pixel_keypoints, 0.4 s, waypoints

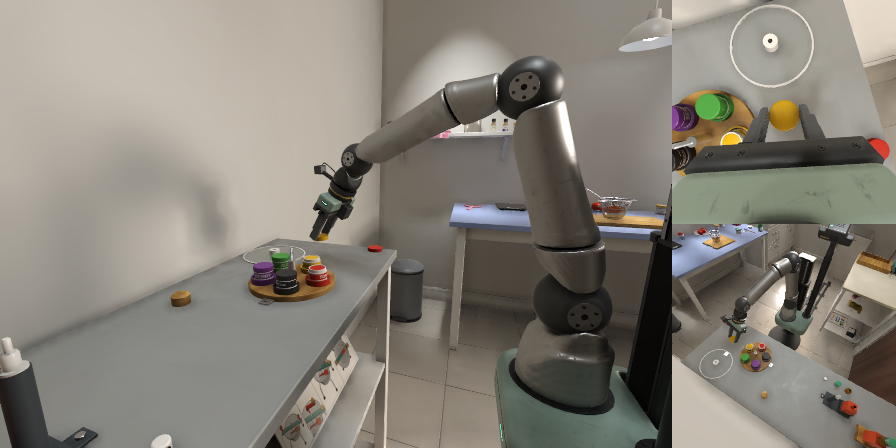R -42 24 873, -42 79 45, 53 -19 82, 43. Base. Camera 288, -1 -98 -21

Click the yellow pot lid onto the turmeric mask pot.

R497460396471524398482517397 B500500500
